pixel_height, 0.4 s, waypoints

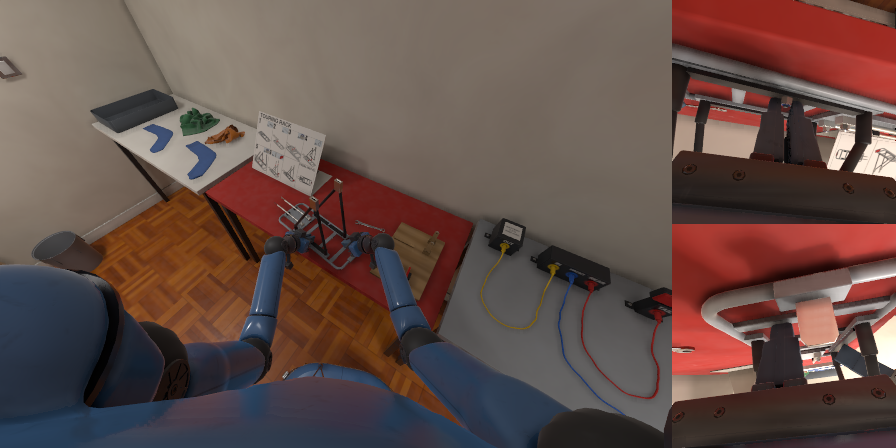R 40 780 514, -52 71 48, -68 0 -73, 0. L -108 771 536, 39 67 63, -85 0 53, 9. Base. Camera 805, 0 78 62, 100 0 0

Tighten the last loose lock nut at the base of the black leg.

R344244017499500500501 L309237033500564500491 B500500500
